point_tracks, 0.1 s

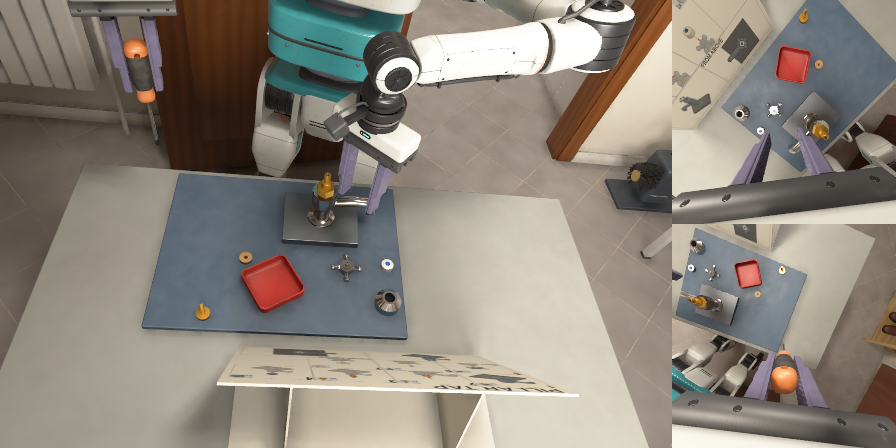R -293 -218 747, -12 60 79, -97 11 -23, 32. L 38 -49 828, -12 60 79, -76 -56 31, 48. Base. Camera 811, 12 -59 -79
0: (124.8, 4.8, 0.652)
1: (160.0, 79.1, 0.753)
2: (123.6, 80.5, 0.741)
10: (370.4, 142.0, 0.734)
11: (342.1, 183.3, 0.839)
12: (373.5, 205.4, 0.818)
base: (0.000, 0.000, 0.000)

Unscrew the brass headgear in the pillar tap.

0: (124.9, 4.6, 0.652)
1: (149.1, 79.4, 0.749)
2: (134.9, 79.9, 0.744)
10: (349.3, 121.9, 0.757)
11: (326.1, 162.4, 0.866)
12: (352.1, 186.4, 0.840)
